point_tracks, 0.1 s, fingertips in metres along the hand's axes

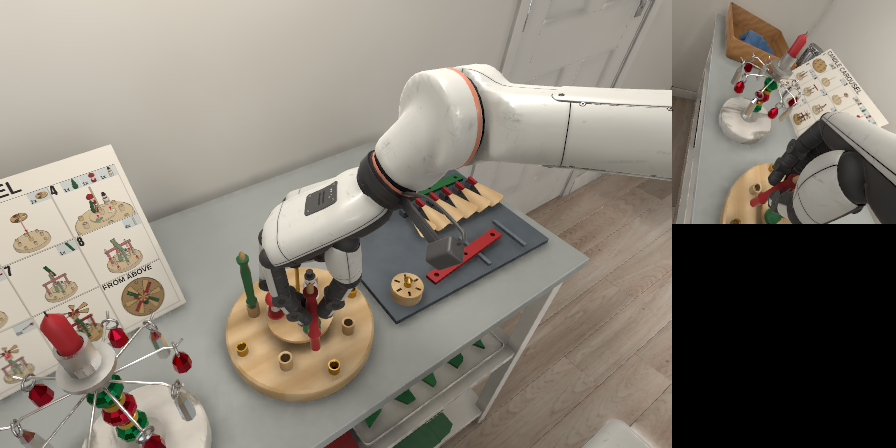R -29 105 543, 0 72 69, -100 -2 2, 5, tips 21 52 176, 34 77 178, 9 80 178, -14 61 79, -31 59 72. Base. Camera 644, 1 -73 -68
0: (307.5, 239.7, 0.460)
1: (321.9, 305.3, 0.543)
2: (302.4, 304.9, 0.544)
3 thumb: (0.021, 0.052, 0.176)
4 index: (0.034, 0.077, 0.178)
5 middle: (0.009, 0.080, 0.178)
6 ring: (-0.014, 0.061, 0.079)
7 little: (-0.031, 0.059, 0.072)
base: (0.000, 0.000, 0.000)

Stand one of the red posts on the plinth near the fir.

0: (272.0, 244.9, 0.483)
1: (288.0, 307.6, 0.566)
2: (272.8, 308.0, 0.565)
3 thumb: (0.021, 0.060, 0.174)
4 index: (0.033, 0.074, 0.177)
5 middle: (0.009, 0.075, 0.176)
7 little: (-0.030, 0.059, 0.073)
